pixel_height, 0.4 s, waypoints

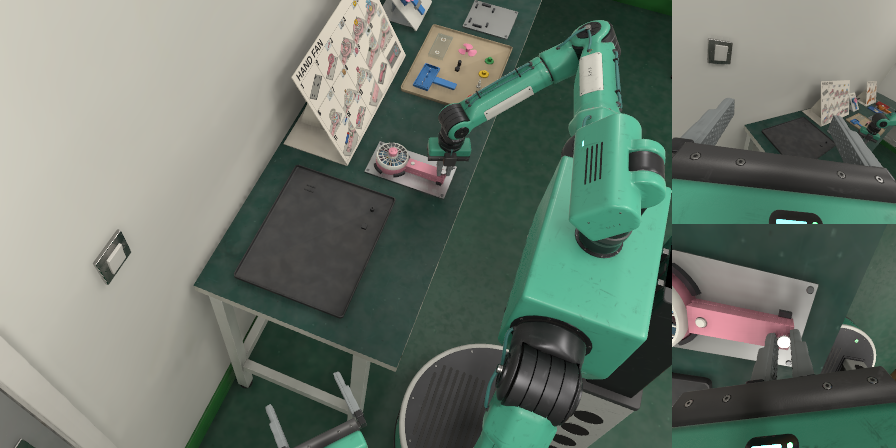R 321 1478 1132, 0 100 0, 100 0 -1, 15. L -37 1050 342, -41 7 91, 90 -13 41, 110. Base. Camera 1526, 1 84 54, 100 -1 0

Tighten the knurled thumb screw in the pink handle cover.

R443170048500603500495 L305396476500500500500 B500500500
